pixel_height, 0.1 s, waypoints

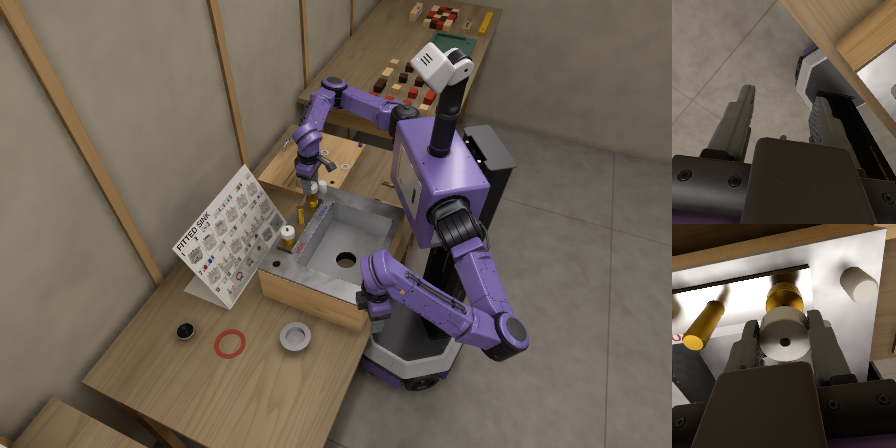R -86 1048 1073, 0 100 1, 39 -1 92, 42. L 94 996 547, 0 100 0, -20 0 98, 51. Base. Camera 1323, 0 76 65, 100 0 0

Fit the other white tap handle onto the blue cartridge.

R310187269499501500490 L372317327500500500500 B500500500
